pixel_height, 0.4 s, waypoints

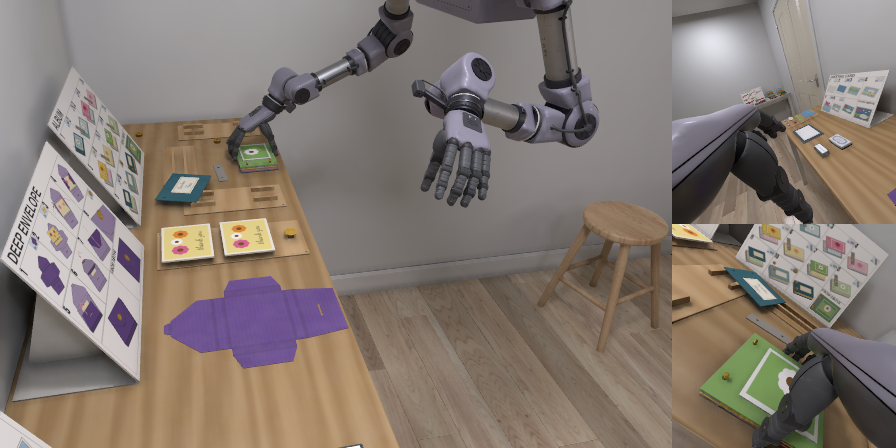R -213 732 1639, 1 100 -7, -95 -1 -30, 96, tips 18 -14 122, 26 104 123, 5 103 124, -16 102 121, -42 110 98. L 173 452 893, -33 87 -36, -12 34 93, 96, tips 15 12 123, 26 -105 124, 5 -106 125, -16 -106 122, -40 -102 103. Base. Camera 752, 1 50 86, 100 -3 0

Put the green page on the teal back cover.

R253154018500500500500t500499500i500502500m500502500r500502500l500501500 L435188300 B500500500
